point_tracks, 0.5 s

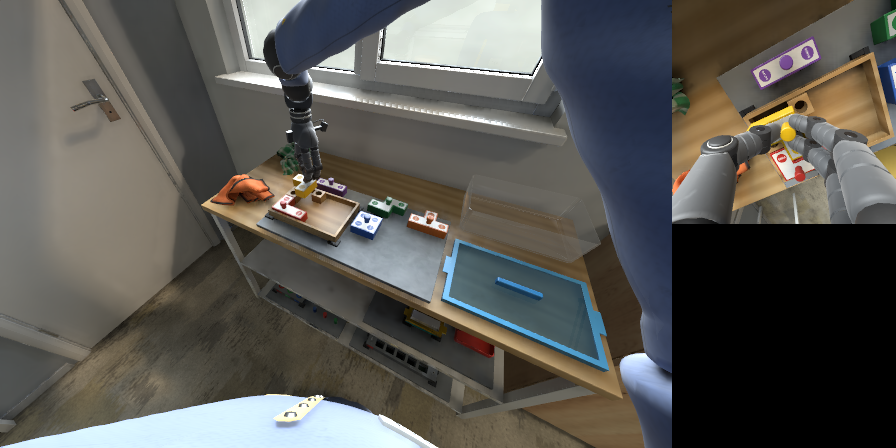R -96 -170 760, 1 71 70, 52 59 -61, 7, tips 0 -14 176, 15 15 177, -15 16 178. Camera 543, 0 -70 -71
0: (302.6, 138.2, 0.676)
1: (304.9, 171.0, 0.768)
2: (308.5, 174.7, 0.751)
3: (0.000, -0.014, 0.176)
4: (0.015, 0.015, 0.177)
5: (-0.015, 0.016, 0.178)

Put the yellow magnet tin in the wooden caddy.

0: (301.3, 139.7, 0.686)
1: (304.3, 172.2, 0.777)
2: (306.8, 174.9, 0.765)
3: (0.000, -0.004, 0.171)
4: (0.015, 0.008, 0.175)
5: (-0.015, 0.006, 0.174)
